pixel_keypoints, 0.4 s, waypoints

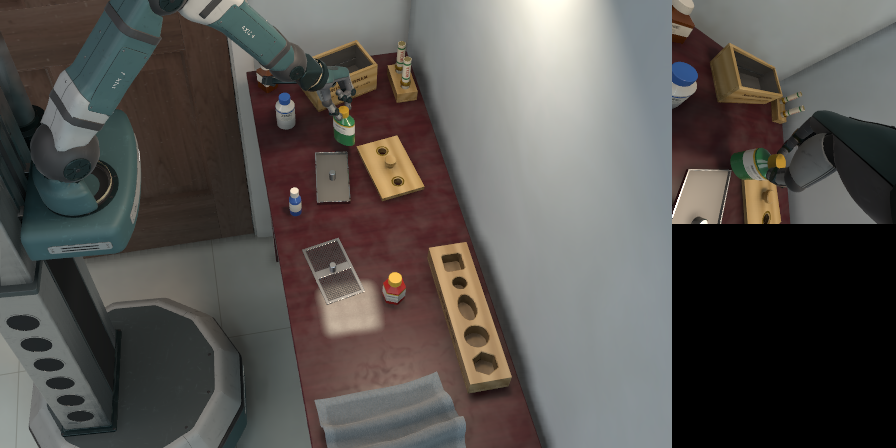R 16 -248 1829, 29 70 65, 54 -68 49, 10, tips 15 28 124, 15 62 125, 6 44 69. Base. Camera 2255, 0 -59 -81

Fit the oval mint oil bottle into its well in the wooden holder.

R527314451536391452543383449t500506499i501495499m500500500 B500500500
